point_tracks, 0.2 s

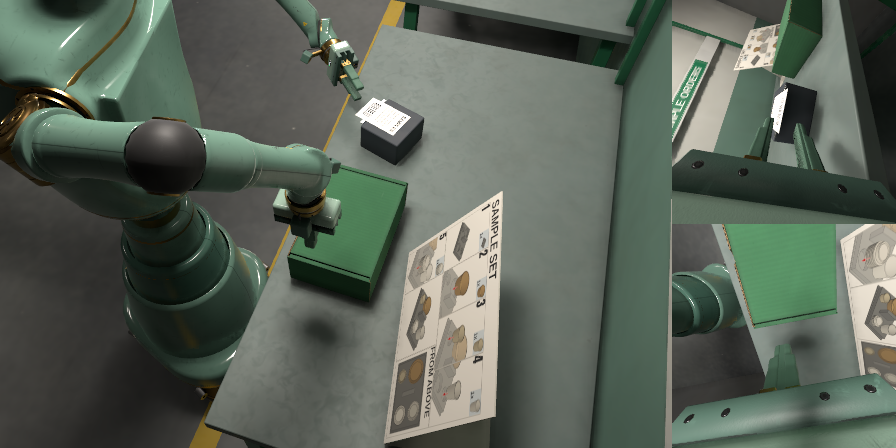R -47 31 1130, 3 56 83, 95 24 -19, 0. L 54 -339 1526, 45 81 -37, -11 46 88, 29. Base. Camera 1155, -2 -56 -83
0: (305.5, 201.7, 1.031)
1: (304.9, 238.2, 1.132)
2: (314.9, 240.7, 1.128)
10: (334.9, 56.3, 1.570)
11: (354.9, 96.1, 1.547)
12: (357.6, 83.4, 1.504)
base: (0.000, 0.000, 0.000)

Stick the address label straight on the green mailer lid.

0: (305.5, 201.7, 1.031)
1: (304.9, 238.2, 1.132)
2: (314.9, 240.8, 1.128)
10: (337.8, 60.8, 1.556)
11: (358.2, 100.8, 1.534)
12: (361.2, 88.2, 1.491)
